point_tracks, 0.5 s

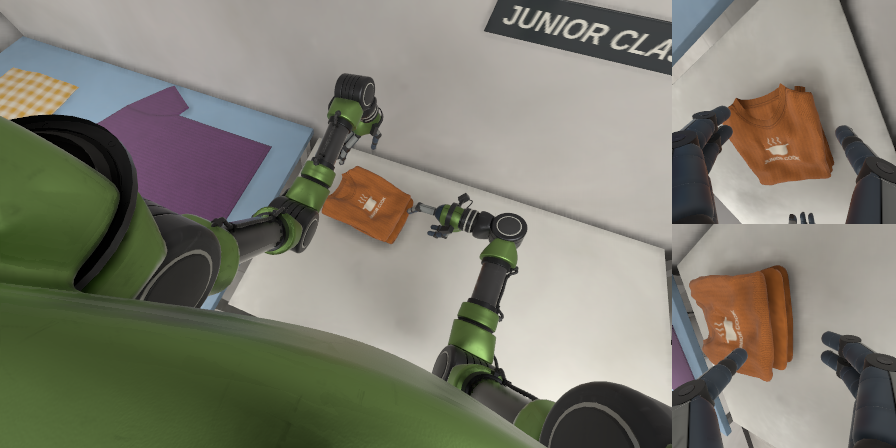R 261 -10 846, -39 5 92, 76 58 29, 80, tips 0 -49 146, 12 48 147, -12 48 147. L 67 -225 875, -16 50 85, 83 -39 39, 114, tips 0 66 145, 12 -65 146, -12 -65 147. Base. Camera 883, 0 -41 -91
0: (452.5, 217.0, 0.736)
1: (410.3, 209.9, 0.832)
2: (432.6, 229.4, 0.861)
3: (0.000, -0.049, 0.146)
4: (0.012, 0.048, 0.147)
5: (-0.012, 0.048, 0.147)
10: (366.4, 119.4, 0.772)
11: (373.2, 144.5, 0.901)
12: (338.6, 157.1, 0.849)
13: (0.000, 0.066, 0.145)
14: (0.012, -0.065, 0.146)
15: (-0.012, -0.065, 0.147)
base: (0.000, 0.000, 0.000)

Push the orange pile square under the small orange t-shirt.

0: (442.1, 217.5, 0.768)
1: (401.4, 211.2, 0.858)
2: (420.5, 228.9, 0.891)
3: (0.000, -0.044, 0.146)
4: (0.012, 0.044, 0.146)
5: (-0.012, 0.045, 0.147)
10: (366.4, 119.3, 0.772)
11: (373.3, 144.5, 0.901)
12: (338.7, 157.0, 0.849)
13: (0.000, 0.065, 0.146)
14: (0.012, -0.064, 0.146)
